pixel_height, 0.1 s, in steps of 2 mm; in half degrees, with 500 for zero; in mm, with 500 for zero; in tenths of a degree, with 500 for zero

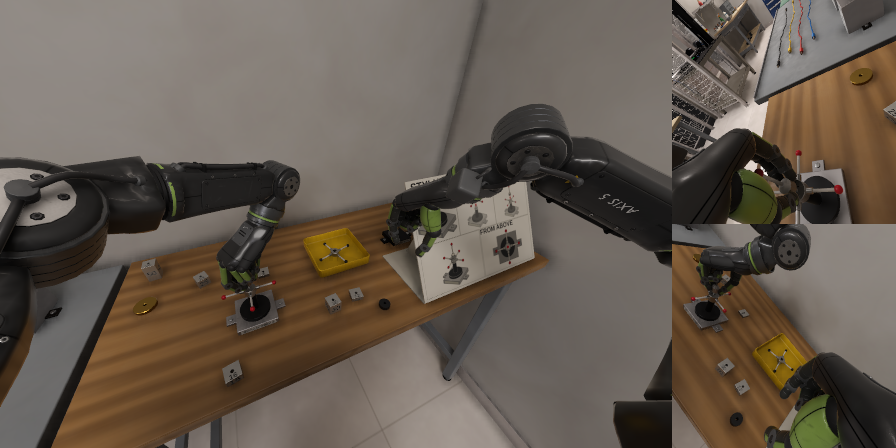R 132 264 329, 0 100 0, -68 0 74, 20, tips 15 22 124, 15 72 126, 6 43 74, -10 40 66, -21 39 59. L -190 369 337, 0 100 0, 66 0 75, 10, tips 15 -34 124, 23 -58 125, 6 -59 125, -10 -43 56, -22 -42 51. Base. Camera 1343, 0 56 83, 100 0 0

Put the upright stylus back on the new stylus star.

R407242540500500500501t500500500i500500500m500500500r500500500l500500500 L246279485500500500490t502486496i499509497m500506497r500500499l501501501 B500500500
